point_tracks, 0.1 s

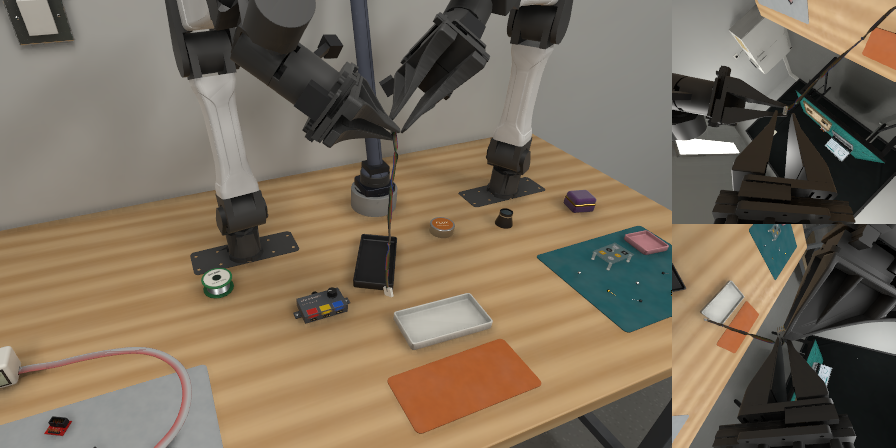R 66 -116 565, 81 54 22, 57 -67 -47, 9. L 81 -130 577, -43 79 -43, 80 56 22, 18. Camera 552, 0 -82 -58
0: (307.8, 68.4, 0.539)
1: (381.1, 137.4, 0.572)
2: (395.9, 119.5, 0.559)
10: (431.9, 58.6, 0.629)
11: (410.9, 128.7, 0.582)
12: (387.5, 110.4, 0.573)

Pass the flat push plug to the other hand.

0: (307.8, 68.3, 0.538)
1: (383.2, 134.7, 0.570)
2: (393.5, 122.3, 0.561)
10: (431.9, 58.7, 0.629)
11: (409.7, 127.8, 0.581)
12: (388.7, 111.3, 0.574)
